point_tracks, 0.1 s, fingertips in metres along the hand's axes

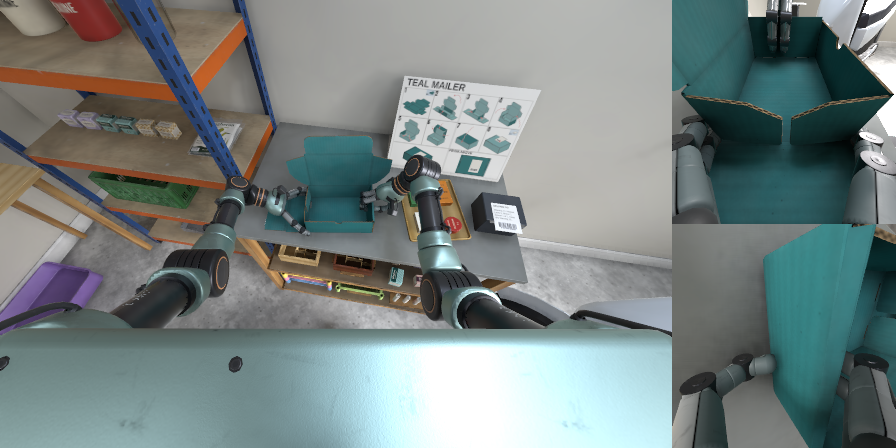R 112 -53 798, -48 37 79, -87 -23 -43, 16, tips 0 -16 126, 12 17 132, -12 17 132. L -91 -44 799, 89 24 38, -5 89 -45, 126, tips 0 82 142, 12 -78 143, -12 -77 144. Base. Head 0 60. Camera 687, 0 -50 -87
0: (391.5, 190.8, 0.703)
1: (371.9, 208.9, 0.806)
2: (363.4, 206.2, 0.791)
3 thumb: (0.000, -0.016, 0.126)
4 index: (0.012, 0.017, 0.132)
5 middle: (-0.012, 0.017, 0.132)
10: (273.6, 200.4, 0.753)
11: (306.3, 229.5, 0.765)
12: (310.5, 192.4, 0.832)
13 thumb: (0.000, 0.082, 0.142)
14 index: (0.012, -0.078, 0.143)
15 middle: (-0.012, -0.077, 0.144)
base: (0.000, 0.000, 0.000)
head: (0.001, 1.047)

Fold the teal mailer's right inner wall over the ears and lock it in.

0: (393.1, 195.2, 0.694)
1: (370.3, 207.5, 0.799)
2: (365.3, 206.3, 0.789)
3 thumb: (0.000, -0.011, 0.127)
4 index: (0.012, 0.007, 0.125)
5 middle: (-0.012, 0.007, 0.125)
10: (273.8, 200.8, 0.753)
11: (306.4, 229.8, 0.766)
12: (310.7, 192.7, 0.832)
13 thumb: (0.000, 0.061, 0.149)
14 index: (0.012, -0.059, 0.149)
15 middle: (-0.012, -0.066, 0.148)
